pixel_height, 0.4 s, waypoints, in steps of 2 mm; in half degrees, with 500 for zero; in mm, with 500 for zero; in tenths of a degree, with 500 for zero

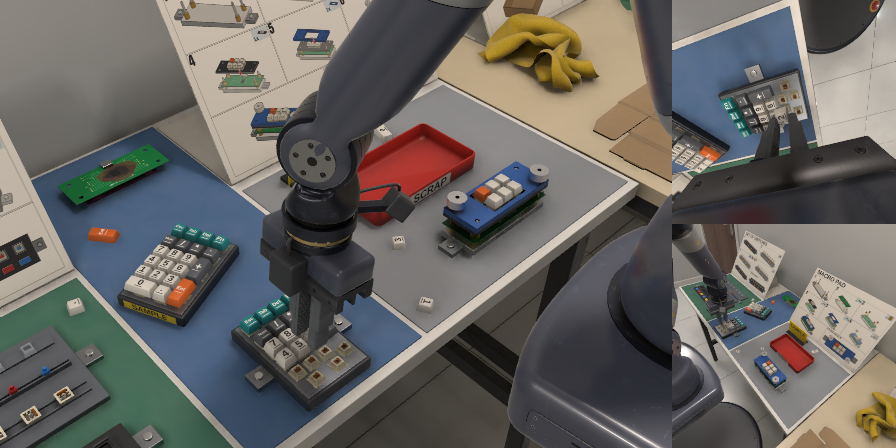R -27 607 529, -8 99 -8, 68 0 -74, 15. Base. Camera 1477, 0 66 75, 100 0 0

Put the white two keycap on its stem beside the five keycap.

R303343430500501500495 B500500500
